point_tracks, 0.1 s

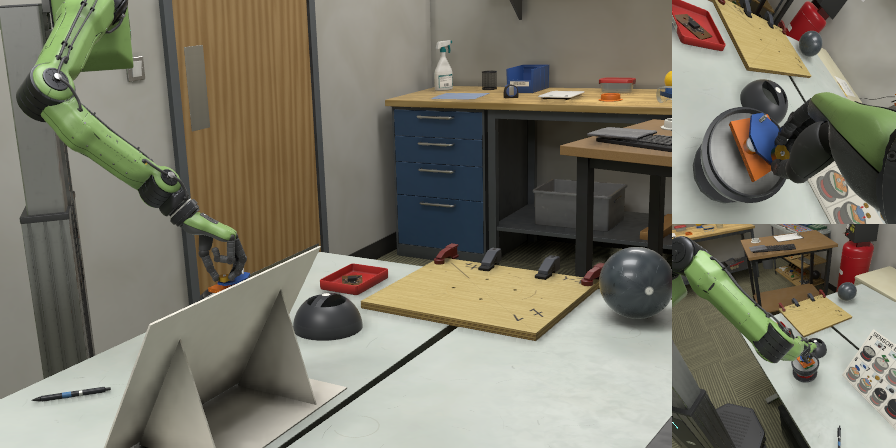R -233 104 1872, 10 99 14, 99 -10 -1, 17, tips 15 31 124, 23 63 125, 6 64 125, -10 40 63. Base. Camera 1446, -5 -97 -25
0: (215.5, 216.2, 1.855)
1: (213.7, 274.2, 1.872)
2: (231.6, 272.4, 1.872)
3: (0.015, 0.031, 0.124)
4: (0.023, 0.063, 0.125)
5: (0.006, 0.064, 0.125)
6: (-0.010, 0.040, 0.063)
base: (0.000, 0.000, 0.000)

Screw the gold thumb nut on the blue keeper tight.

0: (218.0, 216.7, 1.843)
1: (218.9, 272.8, 1.875)
2: (228.2, 273.4, 1.866)
3: (0.017, 0.049, 0.118)
4: (0.023, 0.056, 0.123)
5: (0.006, 0.055, 0.122)
6: (-0.010, 0.040, 0.060)
